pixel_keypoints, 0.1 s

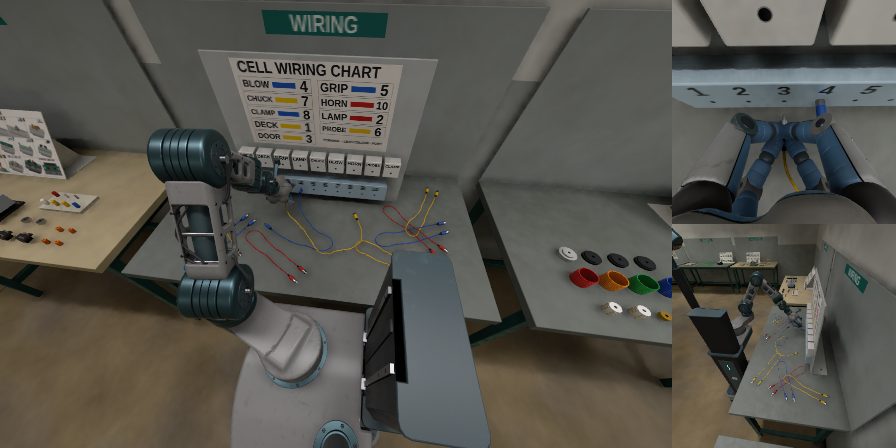R -207 -128 929, 9 -1 100, 62 78 -5, 4, tips 0 -9 154, 8 0 154, 0 15 157, -14 0 157. Base. Head -83 52. Camera 736, 0 -62 -78

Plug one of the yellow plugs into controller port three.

R439446500449451500450454500t500516489i474500481m500467477r533500477
